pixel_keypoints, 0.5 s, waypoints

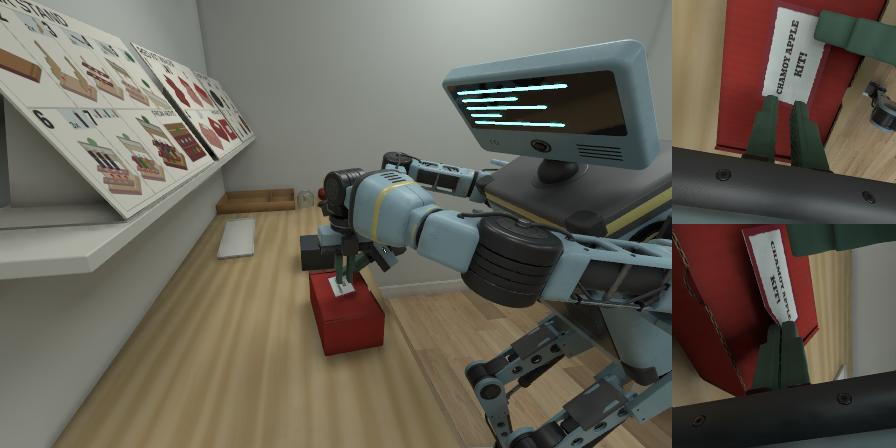R 27 119 749, -79 61 3, -56 -71 -42, 0. L 19 119 671, -1 92 39, 97 -8 22, 13. Base. Camera 478, -1 -93 -35

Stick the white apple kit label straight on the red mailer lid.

R548526500 L508520519514591513500593513 B500500500
